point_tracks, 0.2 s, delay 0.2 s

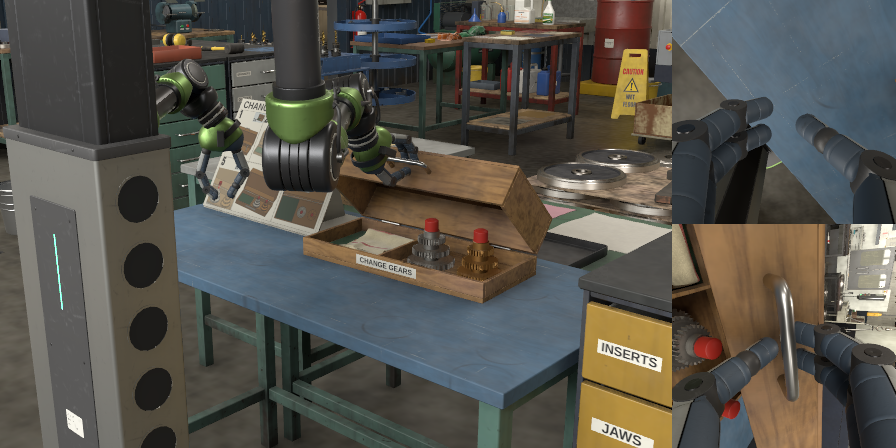R 139 -118 1717, 61 18 77, 25 -97 3, 8, tips 0 -13 146, 12 12 147, -12 12 147. L -236 -68 1807, -1 96 28, 99 -2 11, 17, tips 0 18 146, 12 -17 146, -12 -17 147. Base. Camera 600, -1 -96 -29
0: (370.1, 148.0, 1.625)
1: (403.6, 169.9, 1.717)
2: (407.2, 156.1, 1.718)
3: (0.000, -0.013, 0.146)
4: (0.012, 0.012, 0.147)
5: (-0.012, 0.012, 0.147)
10: (220.0, 132.9, 1.773)
11: (230.6, 189.9, 1.809)
12: (212.5, 190.2, 1.805)
13: (0.000, 0.018, 0.146)
14: (0.012, -0.017, 0.146)
15: (-0.012, -0.017, 0.147)
base: (0.000, 0.000, 0.000)

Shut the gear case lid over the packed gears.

0: (344.7, 211.4, 1.599)
1: (382.2, 222.2, 1.693)
2: (384.8, 207.4, 1.691)
3: (0.000, -0.014, 0.146)
4: (0.012, 0.013, 0.147)
10: (219.9, 132.9, 1.773)
11: (230.5, 189.9, 1.809)
12: (212.4, 190.2, 1.805)
13: (0.000, 0.018, 0.145)
15: (-0.012, -0.016, 0.146)
